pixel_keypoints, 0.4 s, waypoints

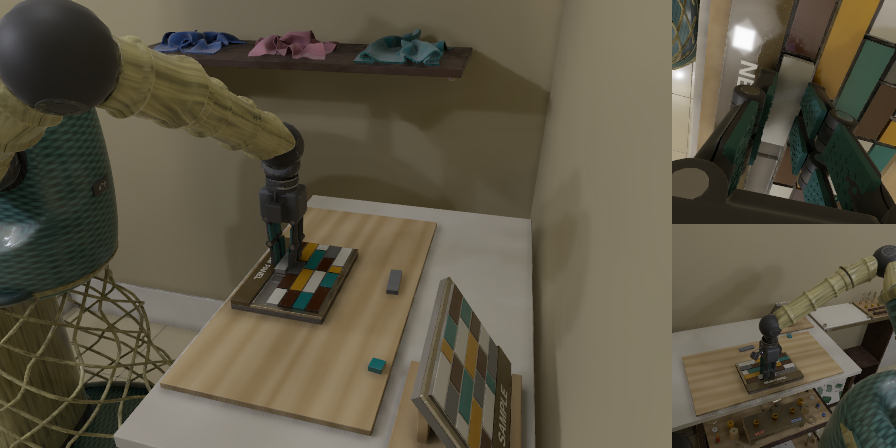R -101 60 1113, 1 89 46, 95 13 -27, 22. Base. Camera 617, -2 -89 -46

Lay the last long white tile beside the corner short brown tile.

R447464501437540502463546499 B500500500
